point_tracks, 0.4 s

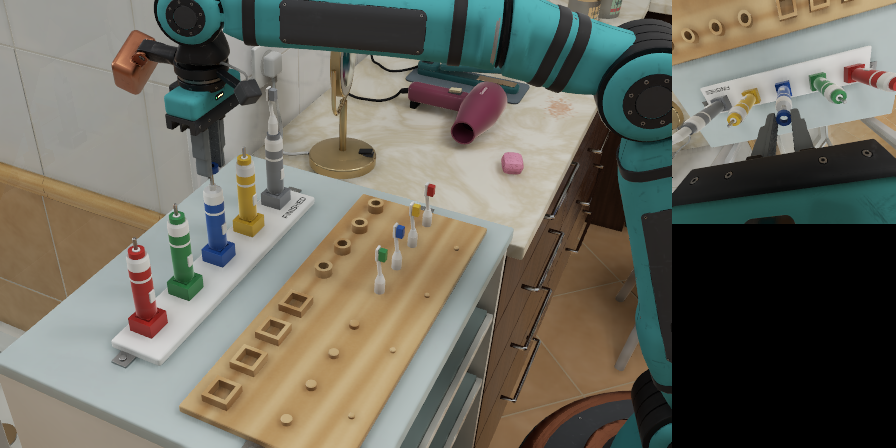R -174 -85 1096, -1 82 57, -45 51 -73, 20. Camera 735, 1 -82 -58
0: (201.9, 81.3, 1.027)
1: (217.4, 154.9, 1.110)
2: (201.2, 167.9, 1.081)

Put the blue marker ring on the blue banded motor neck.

0: (203.1, 89.3, 1.034)
1: (214.4, 165.0, 1.110)
2: (206.3, 171.6, 1.096)
